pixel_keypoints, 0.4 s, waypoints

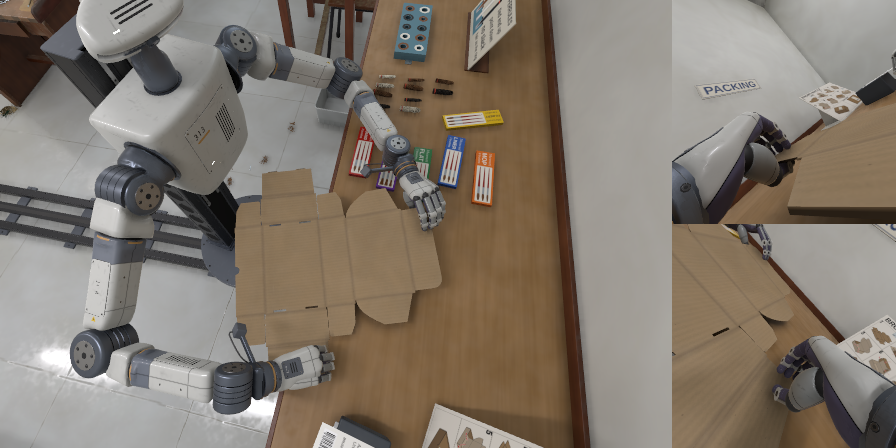R -48 315 799, 26 35 90, 92 -38 -12, 18, tips 15 30 124, 21 63 125, 4 64 125, -12 64 122, -27 66 109. L 225 2 880, 29 94 18, -16 -14 98, 13, tips 16 -36 122, 21 -63 124, 4 -66 124, -12 -64 122, -28 -66 109. Base. Camera 1676, -3 -42 -90

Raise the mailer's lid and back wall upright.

R461701514470704513488694512t498489502i500500500m500500500r500500500l500500500 L595451482600519478604522486t500494499i500504500m500504500r500503500l500503500 B500500500
